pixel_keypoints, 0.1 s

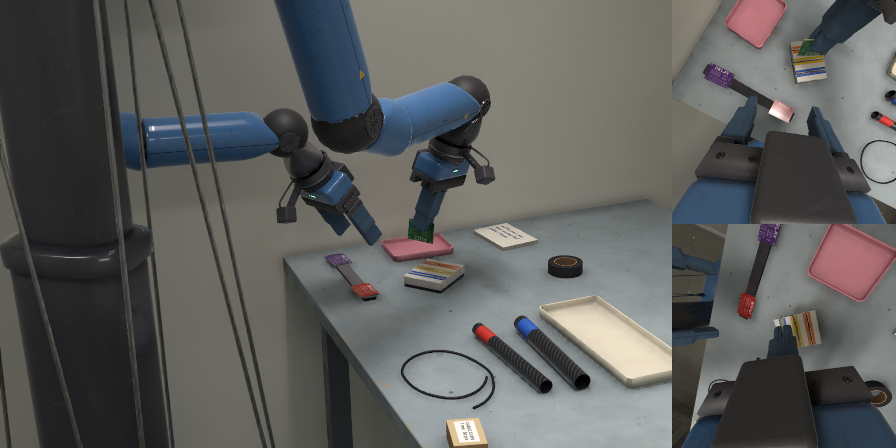R 145 -4 1831, -28 88 39, 61 -15 77, 1. L 33 10 1797, 51 67 55, 60 18 -78, 73. Camera 1539, -5 -94 -34

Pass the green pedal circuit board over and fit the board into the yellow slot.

R613416497591512502595509500 L483432499533524494498509495
